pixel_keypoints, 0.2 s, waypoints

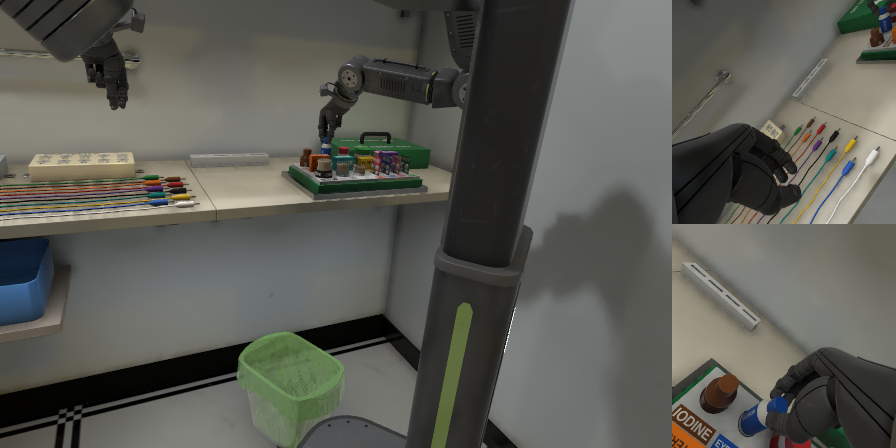R -25 -230 1173, -12 93 34, -43 -36 83, 11, tips 13 25 104, 20 48 106, 5 49 105, -9 35 47, -18 35 43. L -390 -215 769, -7 93 35, 22 36 -91, 9, tips 13 -28 104, 20 -50 105, 5 -50 105, -8 -34 55, -18 -33 50. Base. Camera 1107, 7 -93 -35

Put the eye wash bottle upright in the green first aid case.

R495307502491376505488374498t502511497i498492497m500495498r500500500l500500500 L273207500278319497282316503t500500500i500500500m499499500l500500500
